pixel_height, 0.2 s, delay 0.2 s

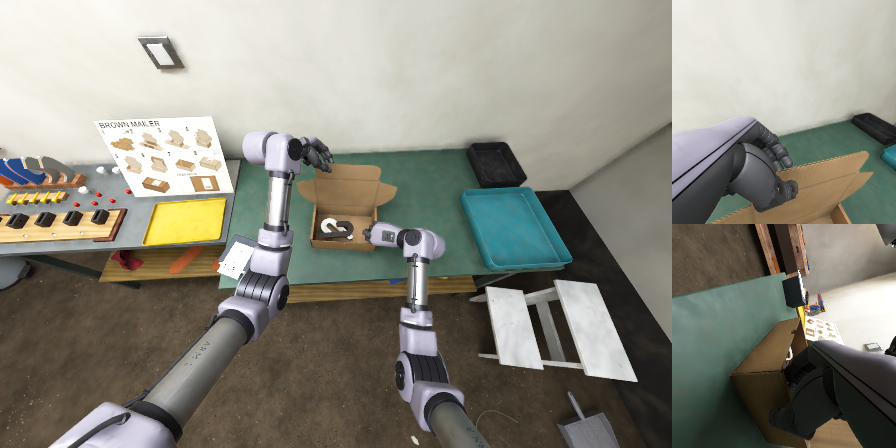R 144 740 354, -7 78 62, -100 -8 0, 24, tips 15 27 124, 22 67 125, 5 66 126, -11 40 66, -27 38 60. L -22 514 475, 63 78 -8, -6 -6 -100, 16, tips 15 -31 124, 22 -62 125, 5 -62 125, -11 -40 66, -27 -38 60. Base. Head 8 62. Camera 803, 0 88 47, 100 0 0

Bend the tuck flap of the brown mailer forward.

R374233062500500500493t500505500i500497500m500495500r500500500l500500500 L328164288500500500495t500497500i500502500m500504500r500500500l500500499 B500500500
